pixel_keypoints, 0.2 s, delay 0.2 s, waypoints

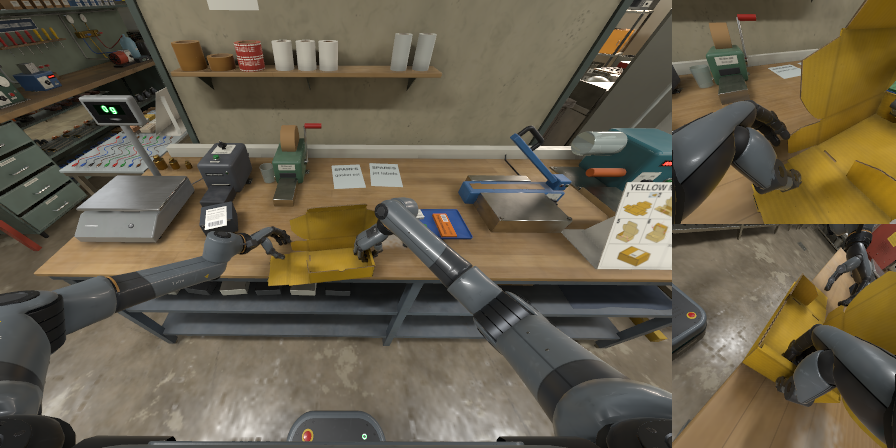R 118 117 783, 15 66 73, -99 15 7, 4, tips 15 41 121, 25 60 122, 6 62 121, -14 63 120. L -183 85 787, 58 57 58, -10 76 -64, 47, tips 16 -14 124, 26 -77 124, 6 -78 125, -15 -79 121. Base. Head 0 46. Camera 1535, 0 -70 -71

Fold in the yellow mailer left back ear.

R532520518535551515531552515t507530484i498483493m500496499r500499500 L432523489455565483460537494t500500500i500498500m500499500r500500500 B500500502 E498502
